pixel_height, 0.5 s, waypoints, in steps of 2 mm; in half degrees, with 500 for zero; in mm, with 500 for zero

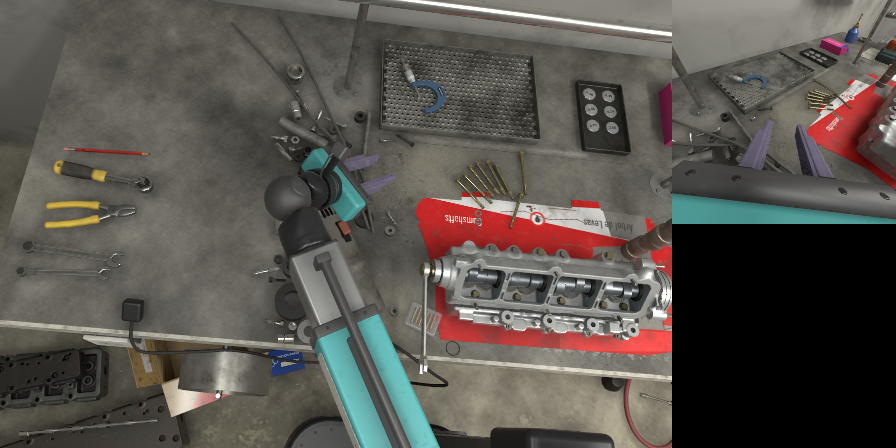R 177 920 457, 66 57 49, 59 1 -80, 40. Camera 1941, 9 93 35, 100 -10 0

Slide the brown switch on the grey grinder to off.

R345212510498514502500
